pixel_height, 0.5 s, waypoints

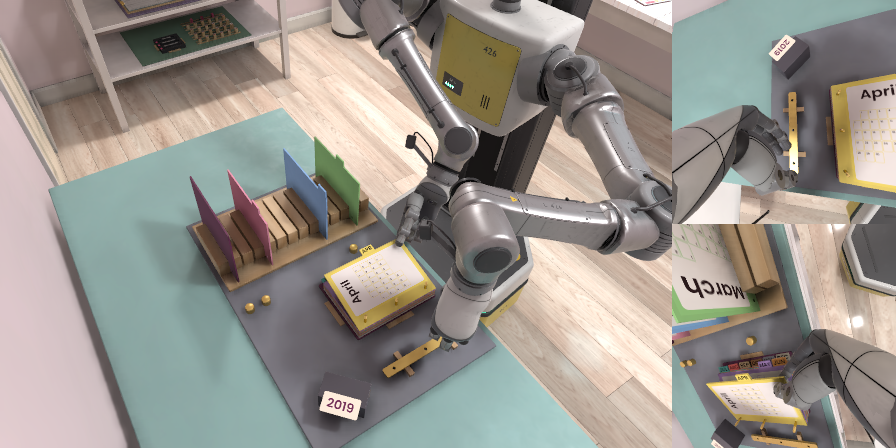R 134 792 658, -44 24 -87, -8 95 30, 0, tips 17 43 133, 18 60 136, 7 49 67, -11 47 60. L 203 759 471, 24 83 50, 34 -56 76, 32, tips 15 -27 134, 25 -75 135, 7 -75 135, -11 -44 71. Base. Camera 853, 0 75 67, 100 -1 0

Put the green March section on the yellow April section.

R400240062t500498500i500502499m500500500r500499500 L450313094500500500501t500500500i500500500m500499500r500500500 B500500500
